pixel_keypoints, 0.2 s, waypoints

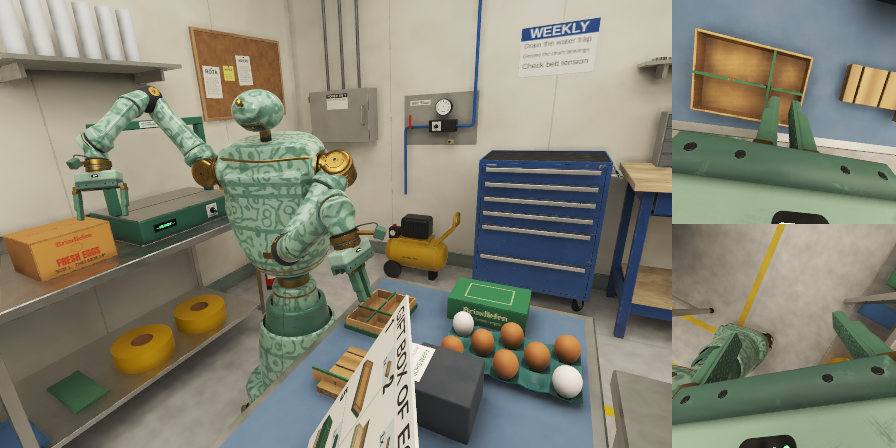R -669 -29 1041, 12 99 -2, -99 11 -11, 110. L 66 163 838, 32 94 12, -56 29 -77, 13. Base. Camera 501, -6 -95 -31

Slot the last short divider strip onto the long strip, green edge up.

R264422500 L501530439514613436524601446 B500500500
